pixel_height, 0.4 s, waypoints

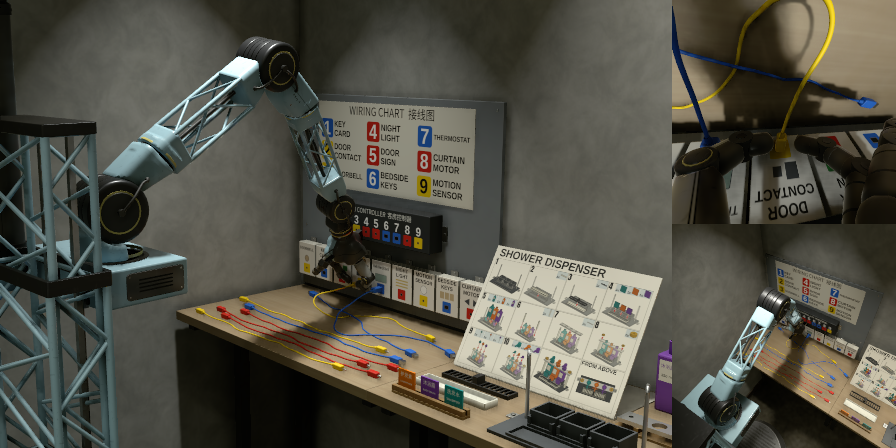R 51 627 2413, 19 89 41, -69 -18 70, 24, tips 0 -25 158, 30 125 157, 0 23 160, -30 123 158. Base. Camera 700, 0 18 98, 100 0 0

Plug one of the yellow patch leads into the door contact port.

R350279088500501500499t500500500i500500500m500501500r500498500 B500500500
